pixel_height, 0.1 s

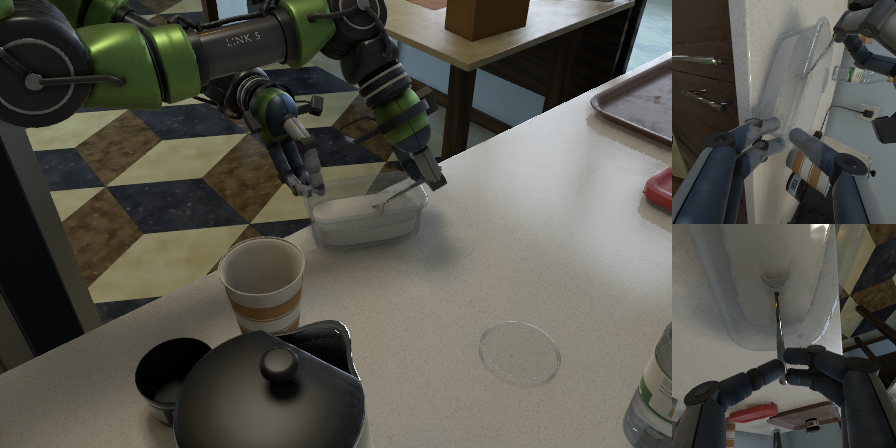R 112 463 673, 36 91 20, -34 -8 94, 0, tips 0 -8 129, 12 8 131, -12 8 130. L -44 476 680, 47 55 -69, 31 -84 -45, 6, tips 0 14 145, 12 -13 146, -12 -5 144. Camera 534, -2 63 78, 100 2 0

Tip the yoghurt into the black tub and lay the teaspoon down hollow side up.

R419180067499500504500t500504497i500497498m500497499 L312184058500500500494t500495498i500503499m500500500
